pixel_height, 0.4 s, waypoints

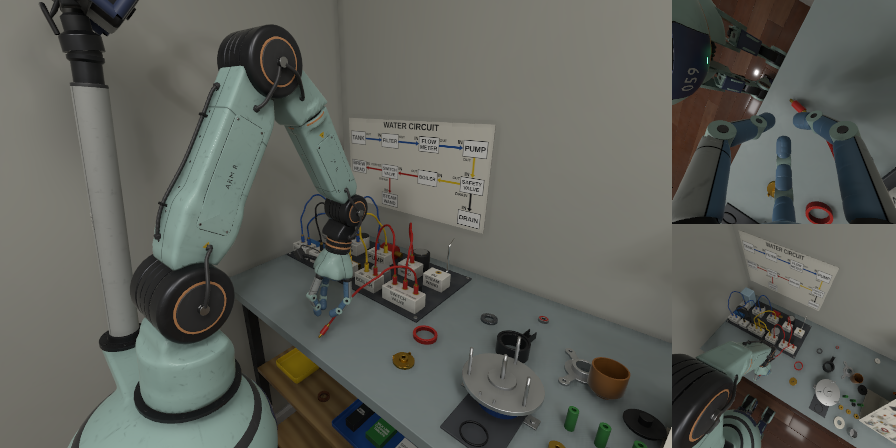R -53 503 707, -24 96 -15, 72 28 64, 24, tips 0 -20 147, 17 10 147, -17 10 146. Base. Camera 590, -2 38 93, 100 5 0

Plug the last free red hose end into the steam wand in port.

R322322037493511499499t500500500i501500500m499501500 B500500500
